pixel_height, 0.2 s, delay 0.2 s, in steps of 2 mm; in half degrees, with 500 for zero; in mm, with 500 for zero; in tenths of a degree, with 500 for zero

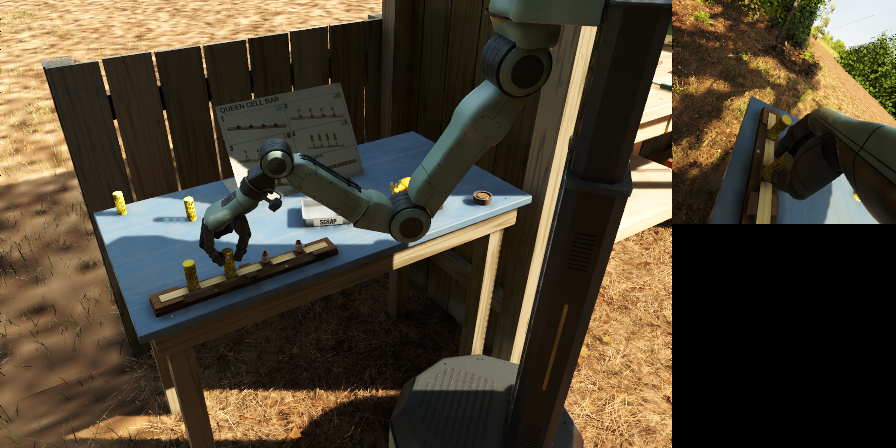R -263 720 1013, -3 100 1, -99 -3 -16, 19, tips 19 36 148, 31 74 150, 8 75 149, -14 52 68. Base. Camera 1641, -1 53 85, 100 2 0

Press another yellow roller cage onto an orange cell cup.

R228255460500500500515t500491500i499511500m500510500r500498505 B500500500
